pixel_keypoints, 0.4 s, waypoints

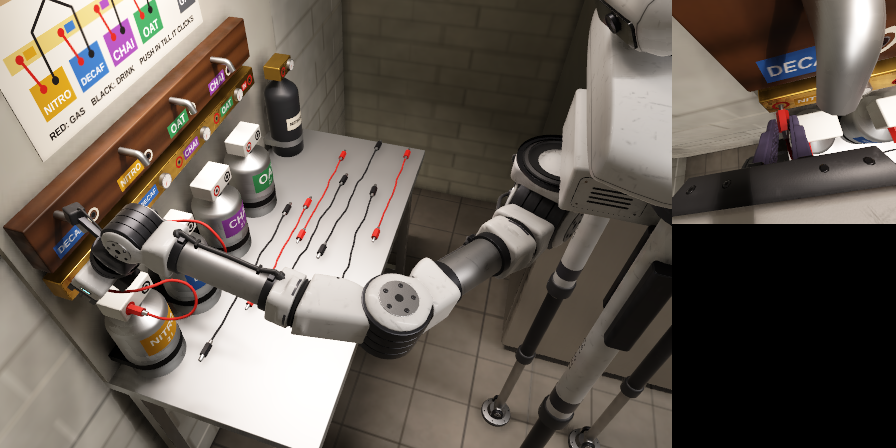R -407 98 837, -60 38 70, 33 -69 65, 17. Base. Camera 987, -4 -69 -73

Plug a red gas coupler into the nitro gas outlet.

R268547504244590510251576497 B500500500
